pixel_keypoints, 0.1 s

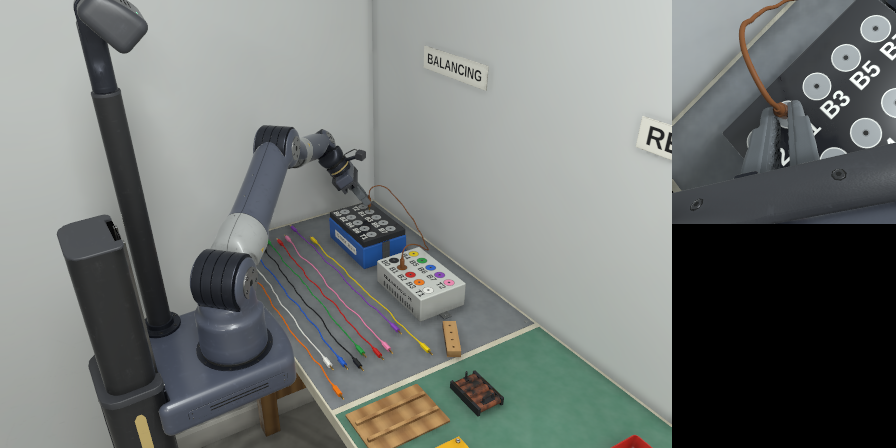R 91 -72 1815, 61 71 37, -4 49 -87, 10. Base. Camera 966, -4 -87 -49

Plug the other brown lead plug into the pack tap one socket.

R505422502529464499529467504 B500500500
